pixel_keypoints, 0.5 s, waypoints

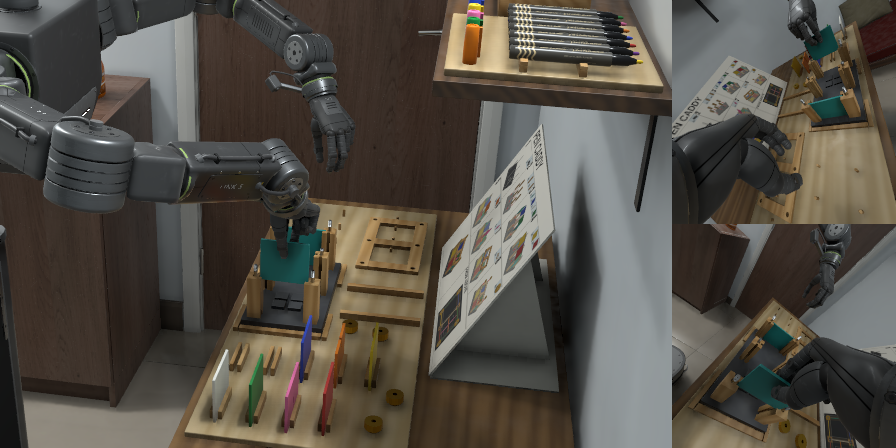R -77 38 1551, -5 88 47, 27 -44 86, 0, tips 12 31 104, 20 43 106, 5 44 104, -8 35 47, -18 34 43. L -17 -112 1830, -4 90 44, -52 -40 76, 32, tips 13 -17 104, 20 -61 105, 5 -62 106, -9 -34 55, -18 -32 50. Base. Camera 868, 4 -90 -44

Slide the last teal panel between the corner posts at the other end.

R450447505446554507449547504t501509497i500499499m500496498r500500500l501500501 L492312500t500500500i500501500m500500500r500500499l500500500 B500500500
